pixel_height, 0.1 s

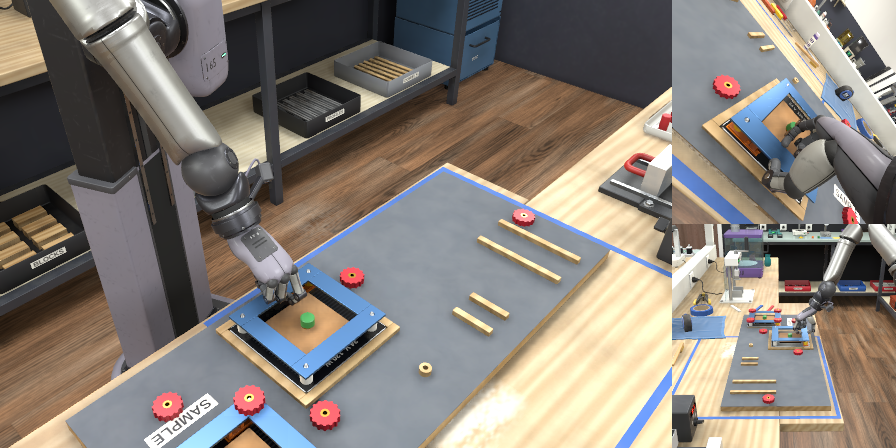R -82 615 630, -1 100 9, 72 7 -69, 11, tips 17 22 91, 17 55 92, 5 37 53, -8 37 47. Camera 660, 0 61 79, 100 0 0

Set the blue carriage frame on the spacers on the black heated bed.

R277297042500500500489t502514493i500487493m500500500r500500500
